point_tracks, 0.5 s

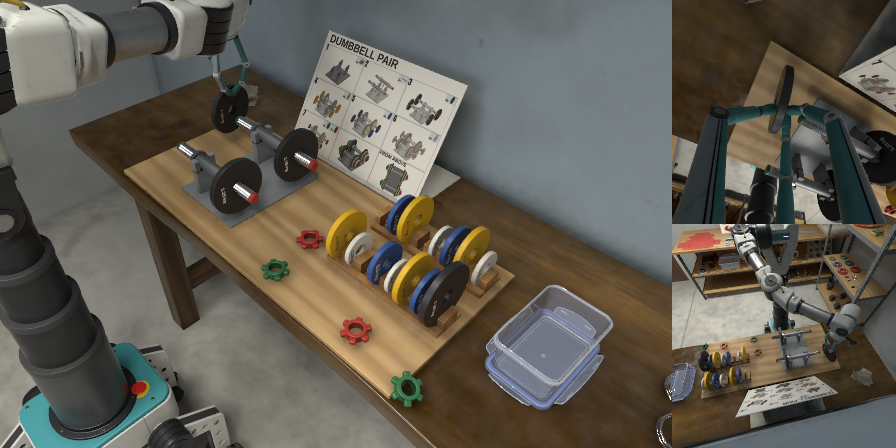R -269 -333 1357, 1 75 66, 68 48 -55, 5, tips 0 -17 198, 6 2 200, 1 3 196. Base. Camera 797, 0 -75 -66
0: (221.7, 45.1, 1.277)
1: (225.7, 89.4, 1.364)
2: (231.4, 92.9, 1.350)
3: (0.000, -0.017, 0.198)
4: (0.006, 0.002, 0.200)
5: (0.001, 0.003, 0.196)
base: (0.000, 0.000, 0.000)

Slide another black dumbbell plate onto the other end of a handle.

0: (226.7, 51.2, 1.245)
1: (228.0, 92.3, 1.350)
2: (241.4, 105.4, 1.293)
3: (0.000, 0.022, 0.180)
4: (-0.041, -0.024, 0.166)
5: (0.040, -0.024, 0.167)
